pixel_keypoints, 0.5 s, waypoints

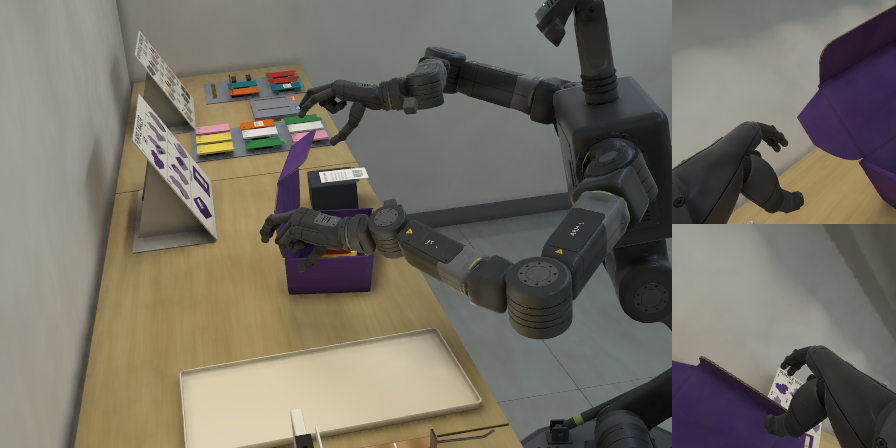R -32 -198 1889, -67 67 31, -74 -64 -23, 69, tips 15 6 124, 24 91 126, 6 89 126, -10 40 66, -21 39 60. L -91 47 1710, -59 57 58, 74 67 9, 68, tips 15 -5 124, 24 -88 125, 6 -88 125, -10 -40 66, -22 -40 59. Base. Camera 1643, -8 -92 -38

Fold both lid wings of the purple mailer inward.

R534246552513331546483294545t500500500i500497500m500499500r500500500l500500500 L488478504469559504432508504t500500500i500500500l500500500 B500500500
